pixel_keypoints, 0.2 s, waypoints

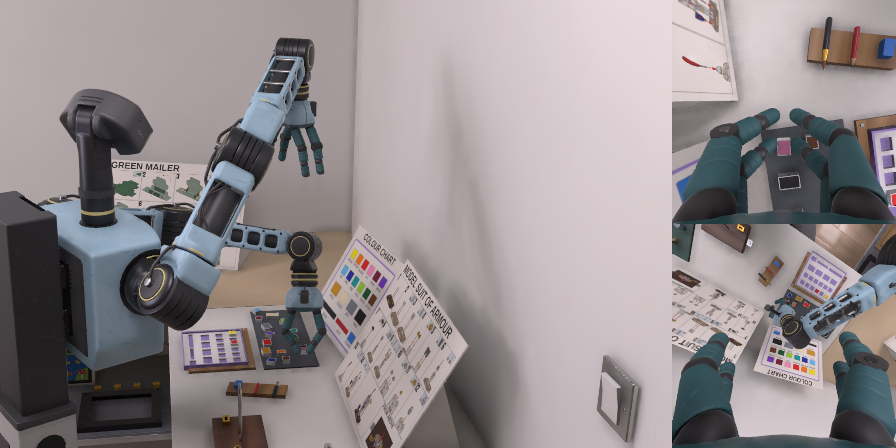R -88 -127 1898, -3 95 31, -63 -25 73, 112, tips 19 -66 131, 19 66 131, -19 66 131, -19 -66 131. L -70 270 2014, -1 100 -6, -100 -1 -3, 9, tips 19 13 131, 19 -12 131, -19 -15 132, -19 15 132. Base. Camera 931, 2 -95 -31

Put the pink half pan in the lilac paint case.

R457321500476417500438398500t500500500i500500500m500500500r500500500 L439584512433665507449664508t500501500i500498501m500501500r500499500 B500500500
